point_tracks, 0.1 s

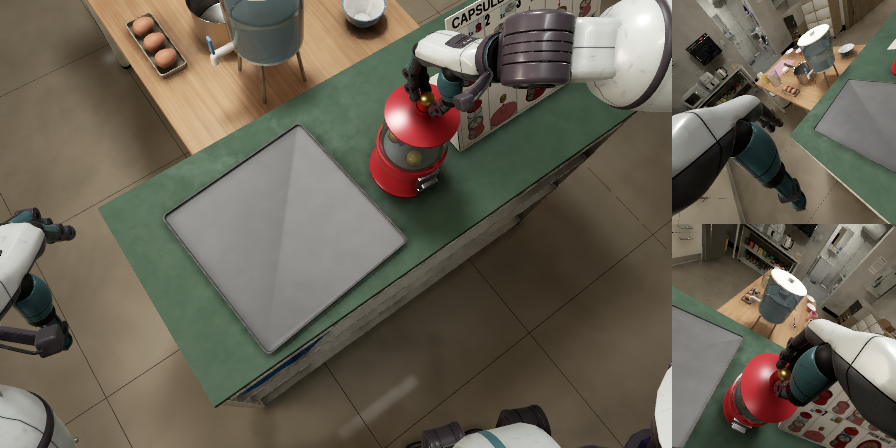R 157 -212 843, -4 37 93, -53 -80 29, 20, tips 21 38 153, 34 79 154, 9 79 154. L -356 77 639, -3 36 93, 21 92 -34, 119, tips 21 14 152, 30 -130 154, 6 -130 154. Camera 962, 3 -36 -93
0: (444.9, 48.7, 0.731)
1: (434.5, 106.5, 0.837)
2: (420.6, 89.3, 0.848)
3: (0.021, 0.038, 0.153)
4: (0.034, 0.079, 0.154)
5: (0.009, 0.079, 0.154)
10: (3.6, 255.4, 0.527)
11: (59.4, 336.8, 0.615)
12: (57.7, 233.1, 0.663)
13: (0.021, 0.014, 0.152)
14: (0.030, -0.130, 0.154)
15: (0.006, -0.130, 0.154)

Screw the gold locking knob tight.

0: (443.6, 49.9, 0.731)
1: (428.5, 104.6, 0.839)
2: (425.6, 92.0, 0.848)
3: (0.023, 0.049, 0.150)
4: (0.032, 0.072, 0.152)
5: (0.009, 0.073, 0.152)
10: (3.3, 255.8, 0.527)
11: (59.3, 337.0, 0.616)
12: (57.5, 233.3, 0.663)
